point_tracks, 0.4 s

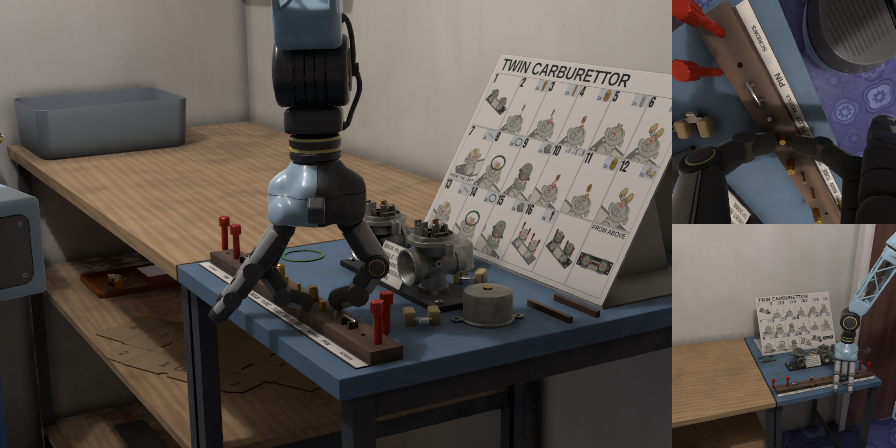R -17 98 1317, 3 97 23, -100 2 5, 17, tips 0 -21 157, 30 116 164, 0 19 160, -30 116 164. Base. Camera 1232, -3 -97 -24
0: (316.6, 206.4, 1.290)
1: (335.8, 305.6, 1.317)
2: (304.6, 306.2, 1.318)
3: (0.000, -0.021, 0.157)
4: (0.030, 0.116, 0.164)
5: (0.000, 0.019, 0.160)
6: (-0.030, 0.116, 0.164)
base: (0.000, 0.000, 0.000)

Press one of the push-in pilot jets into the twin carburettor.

0: (316.3, 199.9, 1.288)
1: (335.4, 299.4, 1.315)
2: (304.6, 299.9, 1.317)
3: (0.000, -0.021, 0.158)
4: (0.030, 0.123, 0.158)
6: (-0.030, 0.123, 0.159)
